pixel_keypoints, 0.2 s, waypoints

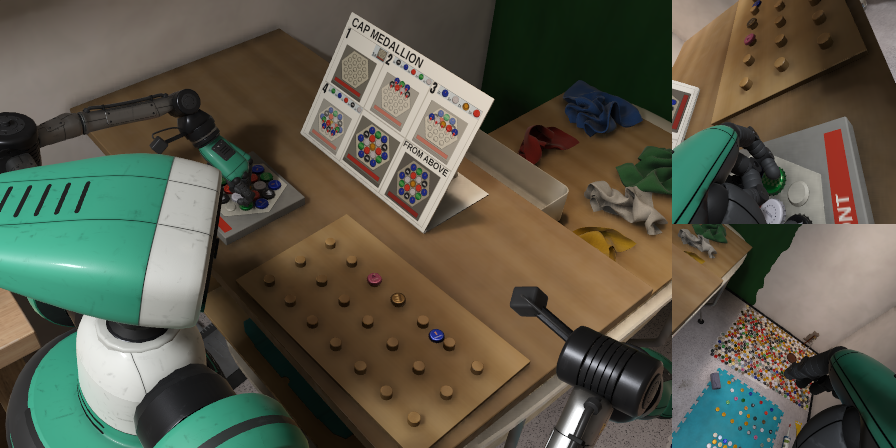R 295 205 775, 0 71 70, 82 -40 41, 96, tips 15 -12 123, 21 106 124, 4 106 125, -13 107 122, -28 104 102. L -216 -48 1503, -2 71 71, -87 -36 34, 23, tips 16 -20 107, 16 -73 107, 7 -44 73, -10 -40 63, -22 -41 57. Base. Camera 1914, 0 -71 -70

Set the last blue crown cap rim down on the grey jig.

R810687500 L406411486402473486418482488t500501500i500500500m500500501r500500501l500500501 B500500500
